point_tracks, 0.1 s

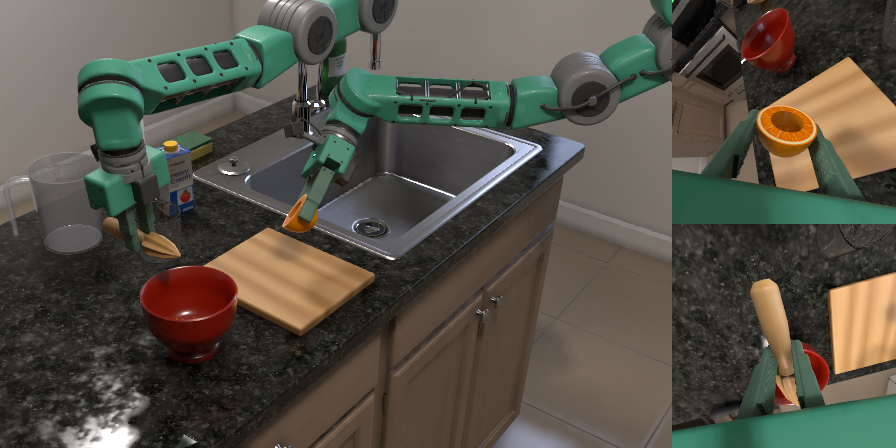R -285 32 1257, 4 83 56, 59 -47 66, 20. L -59 -4 1382, -40 87 -29, -30 17 94, 59. Base. Camera 1730, 3 -86 -51
0: (126.4, 174.4, 1.190)
1: (130.9, 251.4, 1.244)
2: (150.9, 238.2, 1.270)
10: (328.2, 157.6, 1.417)
11: (292.1, 224.8, 1.420)
12: (304.7, 216.3, 1.345)
base: (0.000, 0.000, 0.000)

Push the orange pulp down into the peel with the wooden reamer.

0: (123.6, 162.1, 1.183)
1: (133.1, 237.0, 1.243)
2: (143.4, 230.4, 1.256)
10: (340.7, 148.6, 1.461)
11: (306.4, 212.8, 1.475)
12: (326.9, 214.9, 1.415)
